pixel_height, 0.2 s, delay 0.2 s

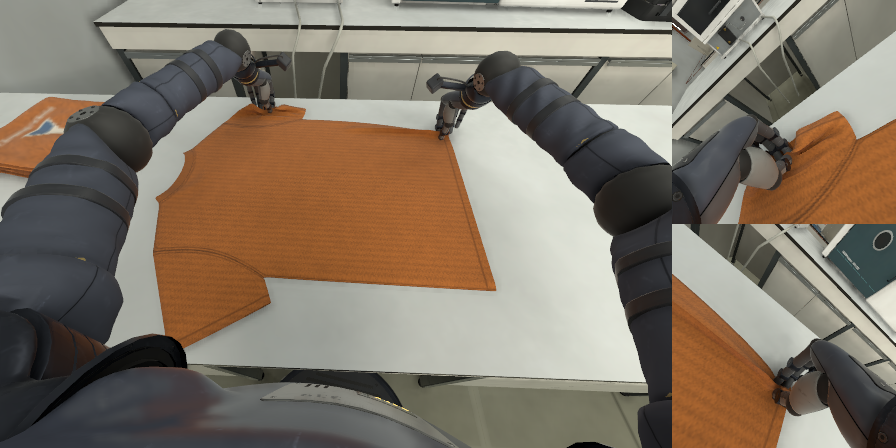R 283 420 598, 0 100 0, 3 0 100, 4, tips 15 35 125, 21 52 126, 4 55 126, -12 55 122, -28 62 110. L -196 421 704, 0 100 1, -3 1 -100, 0, tips 17 -48 119, 21 -60 125, 4 -57 124, -12 -55 122, -27 -57 110. Base. Head 12 55. Camera 436, 0 82 57, 100 0 0

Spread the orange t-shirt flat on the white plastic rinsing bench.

R440133010499500500496t500505500i500495499m500493500r500492500l500489500 L268112008498500500500t502480489i499521492m501509497r500503500l499503500 B500500500
